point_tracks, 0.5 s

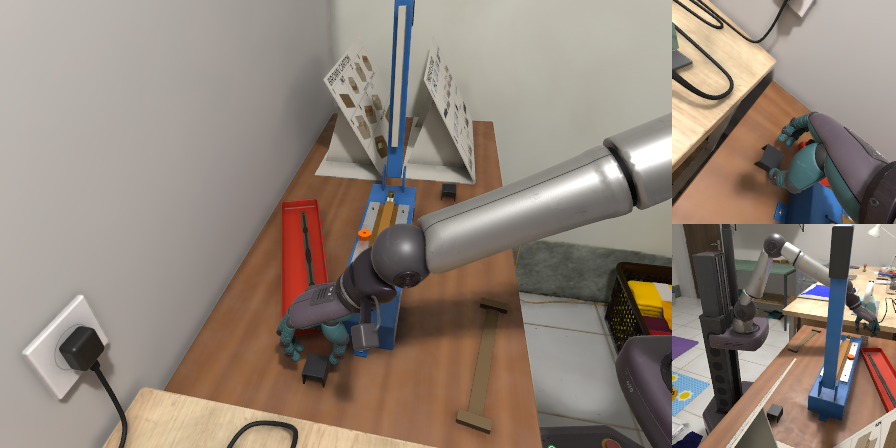R -32 197 648, 1 80 60, -97 -13 18, 43, tips 15 18 124, 24 76 125, 6 76 125, -10 40 66, -22 39 59. Base. Camera 596, -4 -81 -59
0: (311.1, 297.7, 0.576)
1: (334.3, 356.3, 0.642)
2: (294.3, 348.7, 0.654)
3: (0.015, 0.018, 0.124)
4: (0.024, 0.076, 0.125)
5: (0.006, 0.076, 0.125)
6: (-0.010, 0.040, 0.066)
7: (-0.022, 0.039, 0.059)
base: (0.000, 0.000, 0.000)

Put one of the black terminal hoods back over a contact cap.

0: (312.6, 313.5, 0.592)
1: (335.1, 369.0, 0.659)
2: (296.1, 361.4, 0.670)
4: (0.024, 0.075, 0.125)
6: (-0.010, 0.040, 0.065)
7: (-0.022, 0.039, 0.060)
